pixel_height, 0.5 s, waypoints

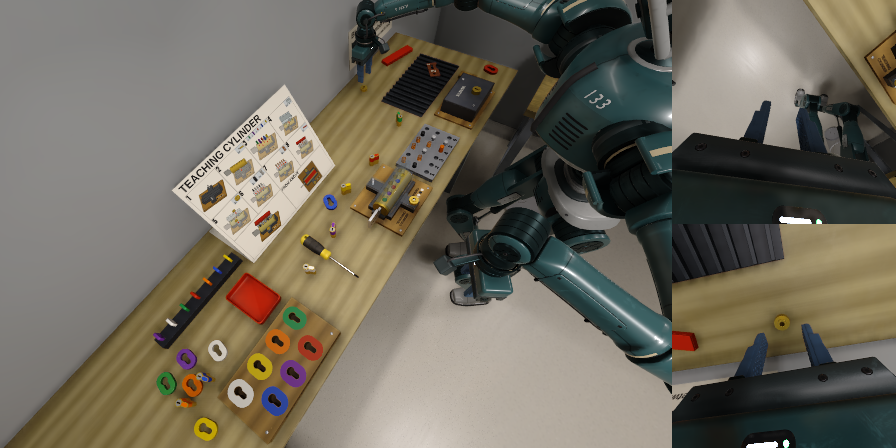R 56 749 1026, -1 100 -1, -53 -1 -85, 48. L 223 600 179, 0 100 -1, 7 1 100, 36. Base. Camera 823, -6 88 47, 100 7 0

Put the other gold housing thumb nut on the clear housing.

R363076062501499500490 L468280222 B500500500
